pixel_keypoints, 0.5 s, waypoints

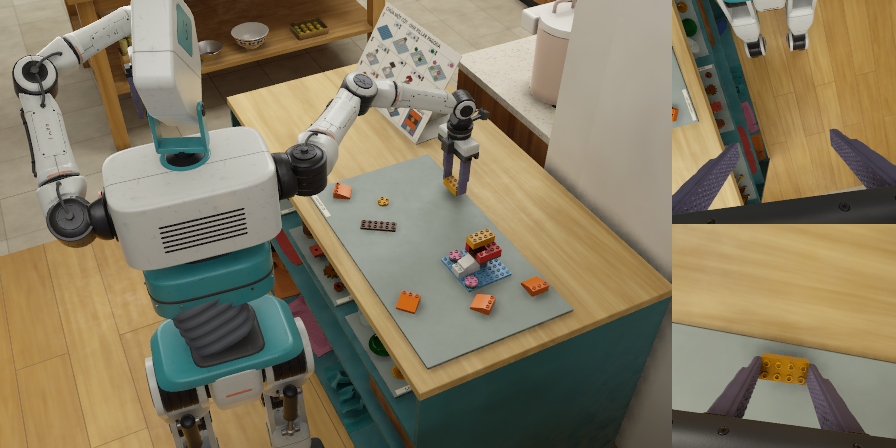R 333 -116 2095, 3 74 67, 45 59 -68, 62. L -410 -288 1834, 3 75 67, -95 23 -22, 128. Base. Camera 2165, -3 -75 -67

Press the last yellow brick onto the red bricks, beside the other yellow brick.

R632400445628440448629466447 L324260500 B500500500
